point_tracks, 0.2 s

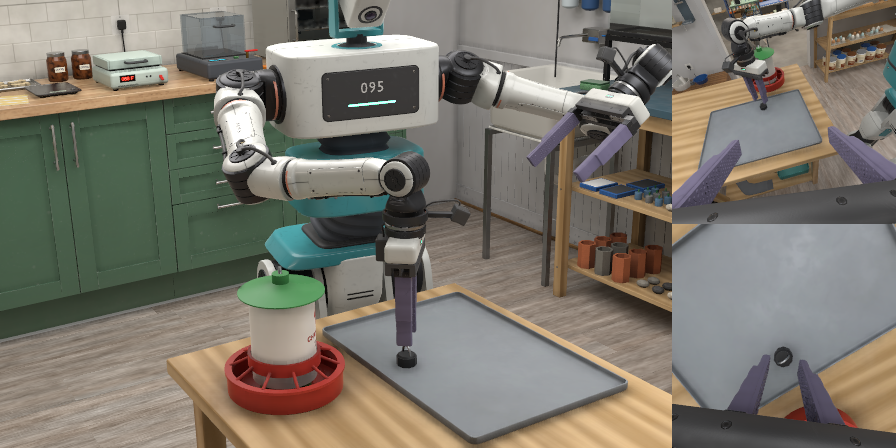R 112 171 1510, 3 95 31, -20 31 -93, 41. L 390 -104 1664, -71 70 -12, -39 -24 89, 128. Base. Camera 708, -3 -95 -32
0: (404.7, 259.6, 1.472)
1: (407.9, 322.2, 1.538)
2: (403.0, 338.3, 1.481)
10: (603.0, 117.3, 1.679)
11: (532.8, 156.3, 1.730)
12: (583.5, 172.2, 1.598)
base: (0.000, 0.000, 0.000)

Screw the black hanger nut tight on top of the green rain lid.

0: (405.4, 267.3, 1.476)
1: (410.9, 329.6, 1.541)
2: (401.2, 345.5, 1.487)
10: (603.0, 117.3, 1.679)
11: (532.8, 156.3, 1.730)
12: (583.4, 172.2, 1.598)
